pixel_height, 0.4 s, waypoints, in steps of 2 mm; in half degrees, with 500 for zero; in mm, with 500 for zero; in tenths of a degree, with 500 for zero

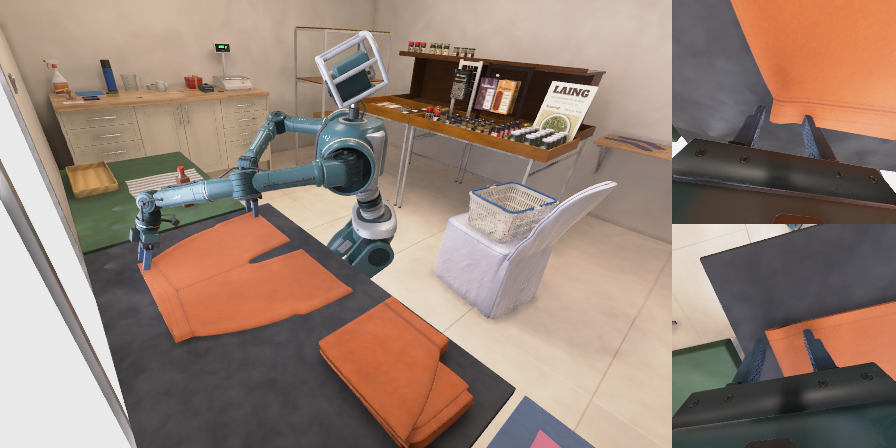R -321 671 1214, 2 100 -2, 64 -3 -76, 53. L -586 668 844, -22 95 -22, 63 -3 -77, 52. Base. Camera 1487, 2 51 86, 100 -5 0

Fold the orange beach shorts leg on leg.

R251212405 L144262407 B500500500
